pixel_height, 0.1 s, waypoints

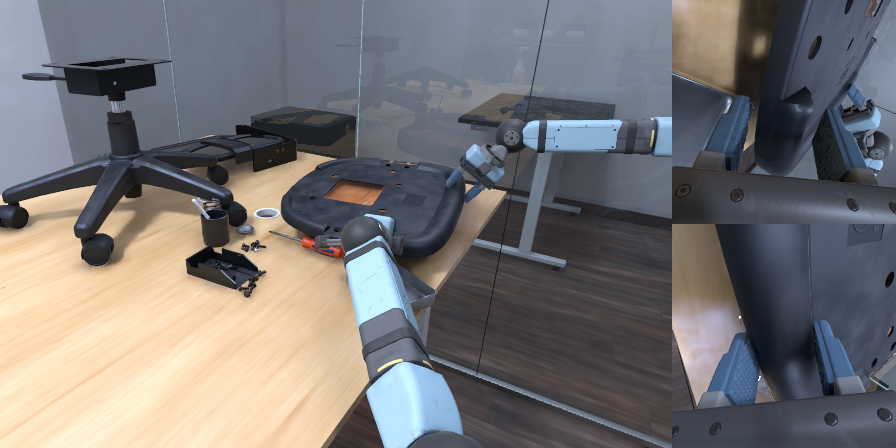R 314 399 1084, -56 81 15, -79 -58 18, 48. L 105 425 827, 30 47 83, 15 -88 45, 56. Camera 492, 1 42 91, 100 -2 0

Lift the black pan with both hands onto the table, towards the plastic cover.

R459188092499500498491 L383244066500500500501
